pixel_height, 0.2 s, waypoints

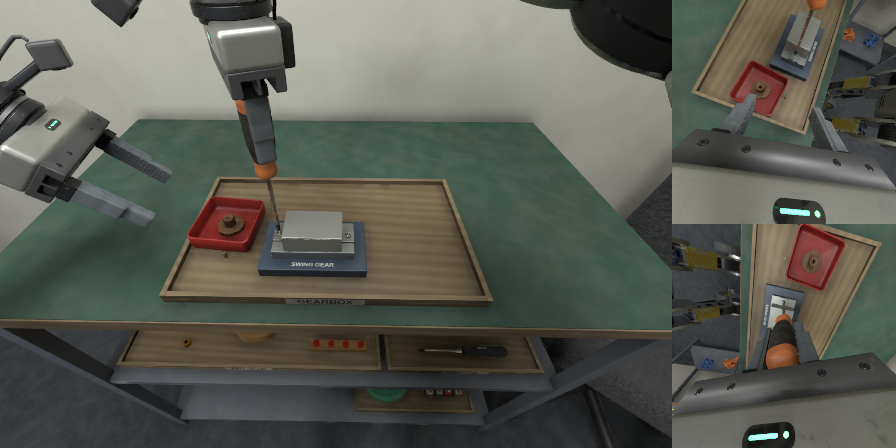R -85 173 293, 0 100 0, -41 0 91, 29. L -233 238 281, 65 75 10, 15 0 -99, 75. Base. Head 3 46. Camera 376, 0 72 69, 100 0 0

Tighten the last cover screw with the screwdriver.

R259142203500441500490 L151192138 B500500500
